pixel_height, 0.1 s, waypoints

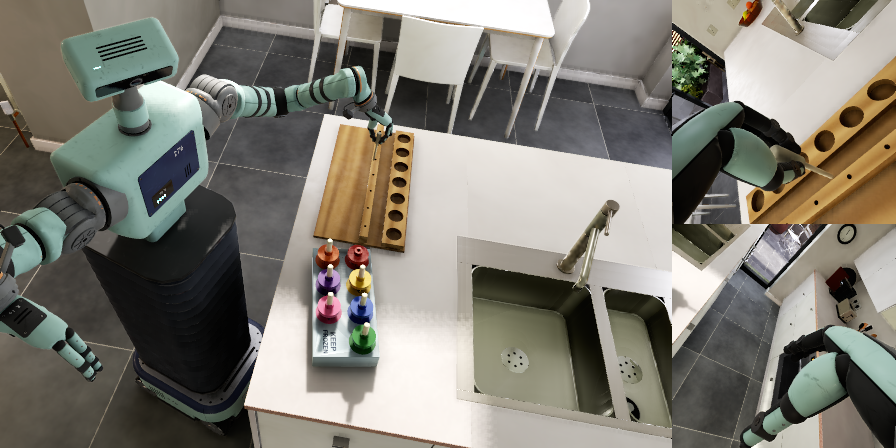R -317 657 290, 0 100 0, 89 0 -46, 81, tips 13 -10 103, 18 89 104, 3 90 105. L 200 977 1133, 0 100 0, -99 0 13, 6, tips 13 -29 104, 20 -47 105, 5 -47 106. Base. Camera 1160, 6 77 63, 100 -8 0

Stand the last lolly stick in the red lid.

R065351503500500500500 L376148189499506500494t501485494i499507498m499509495 B501500499
